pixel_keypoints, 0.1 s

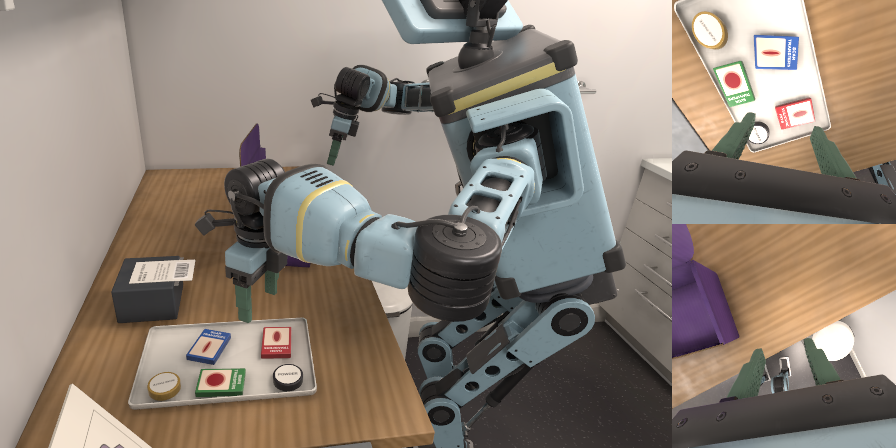R -9 -186 1382, -25 85 46, 12 -44 89, 51. L -128 126 825, -6 87 49, 40 -43 81, 72. Base. Camera 1409, 4 -89 -45

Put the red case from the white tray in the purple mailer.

R507338500 L427528510448599504406636522 B500500500
